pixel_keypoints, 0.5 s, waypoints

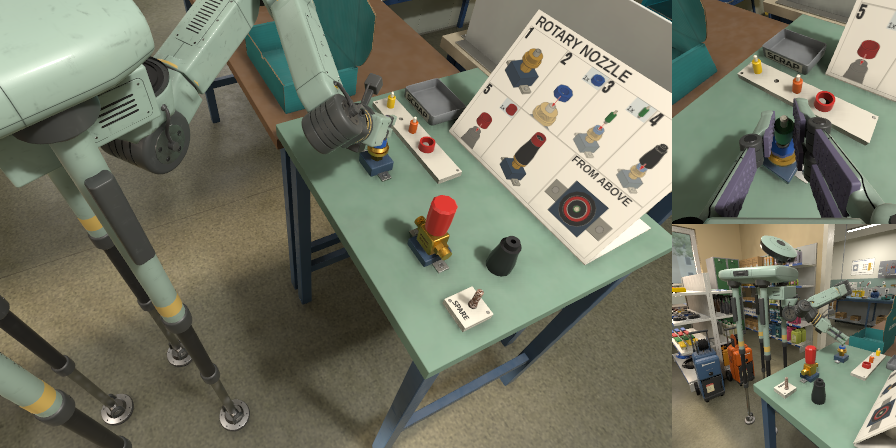R 91 -200 880, 39 -21 89, 86 42 -28, 17. Base. Camera 1543, 4 -61 -79

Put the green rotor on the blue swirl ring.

R524357510537351508551359510 B500500500
